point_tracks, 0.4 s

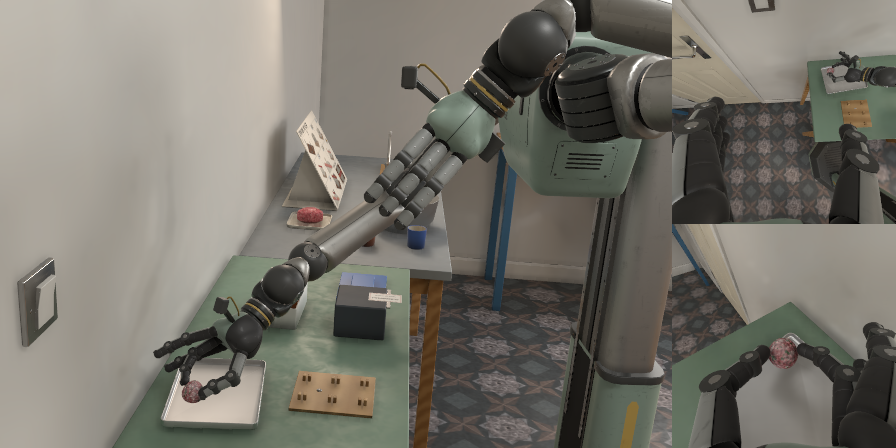R -239 273 1356, -61 69 -40, -75 -33 57, 30, tips 0 -25 144, 23 90 138, 0 23 146, -23 89 139. L 76 -36 968, -64 72 27, 19 -19 96, 126, tips 0 76 145, 23 -74 147, 0 -74 147, -23 -74 147. Base. Camera 754, 5 -95 -31
0: (241.5, 330.5, 1.403)
1: (205.2, 389.1, 1.341)
2: (186.2, 375.9, 1.370)
3: (0.000, -0.025, 0.144)
4: (0.023, 0.090, 0.138)
5: (0.000, 0.023, 0.146)
6: (-0.023, 0.089, 0.139)
10: (464.0, 119.4, 0.936)
11: (403.2, 184.9, 1.038)
12: (389.6, 203.4, 0.898)
13: (0.000, 0.076, 0.145)
14: (0.023, -0.074, 0.147)
15: (0.000, -0.074, 0.147)
16: (-0.023, -0.074, 0.147)
base: (0.000, 0.000, 0.000)

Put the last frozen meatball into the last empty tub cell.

0: (267.5, 297.8, 1.449)
1: (232.5, 353.3, 1.396)
2: (219.3, 345.2, 1.416)
3: (0.000, -0.014, 0.142)
4: (0.023, 0.082, 0.143)
5: (0.000, 0.007, 0.141)
6: (-0.023, 0.081, 0.144)
10: (464.1, 119.0, 0.936)
11: (403.3, 184.7, 1.039)
12: (389.8, 202.9, 0.898)
